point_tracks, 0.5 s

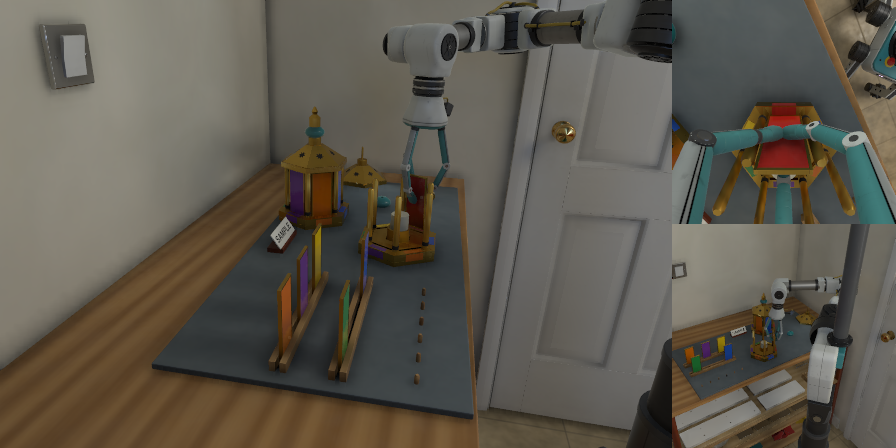R 166 -56 1014, -4 93 35, 32 35 -88, 2, tips 0 -8 198, 5 1 199, -9 5 200. Base. Camera 441, 2 -92 -38
0: (422.1, 137.4, 0.972)
1: (413.4, 194.2, 1.024)
2: (418.5, 197.5, 1.005)
3: (0.000, -0.008, 0.198)
4: (0.005, 0.001, 0.199)
5: (-0.009, 0.005, 0.200)
base: (0.000, 0.000, 0.000)

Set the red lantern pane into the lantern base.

0: (424.8, 137.8, 0.974)
1: (413.5, 194.9, 1.023)
2: (418.0, 197.7, 1.005)
3: (0.000, -0.003, 0.197)
4: (-0.003, -0.002, 0.195)
5: (0.001, -0.001, 0.196)
